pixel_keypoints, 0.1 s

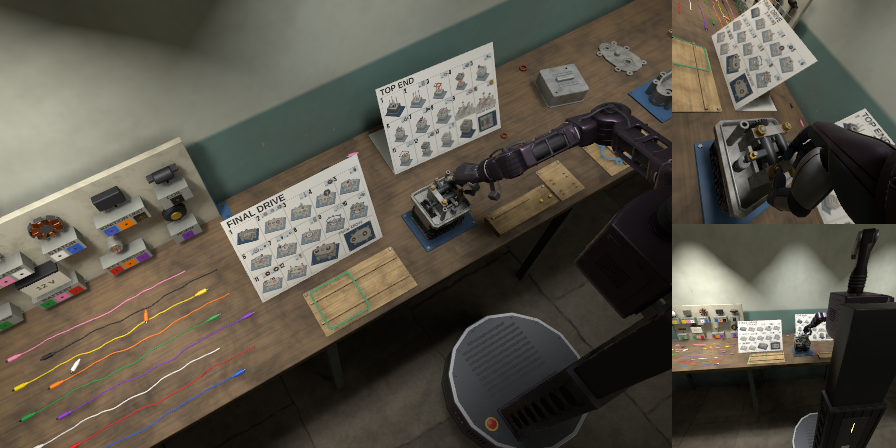R 354 -93 1419, 6 47 88, -89 -37 26, 9, tips 14 24 90, 15 55 92, 6 37 61, -8 34 53, -18 33 47. Base. Camera 1407, -5 -48 -88

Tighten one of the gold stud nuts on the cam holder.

R625408493625447494611442494t500500500i500500500m500500501r500500502l501499503 B500500500
